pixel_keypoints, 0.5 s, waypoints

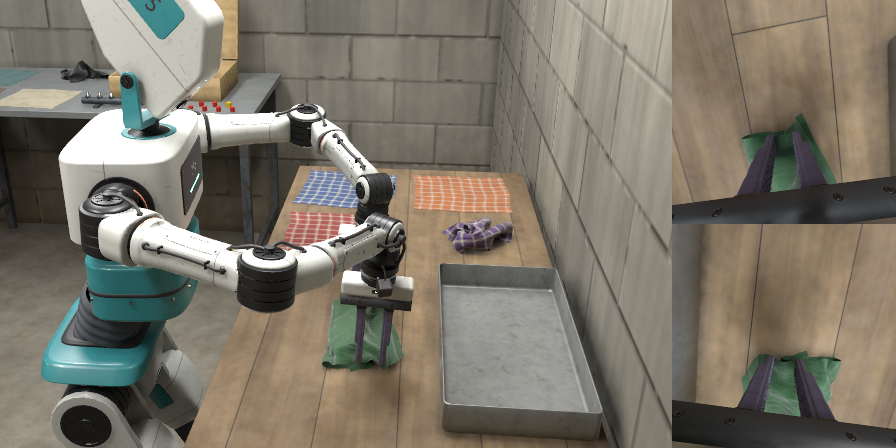R 66 250 1524, -7 91 42, -99 -10 6, 33. L 59 163 1716, -7 91 42, 99 11 -6, 27. Base. Camera 876, 0 -91 -41

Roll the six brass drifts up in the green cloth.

R539618502 L531544502 B500500500
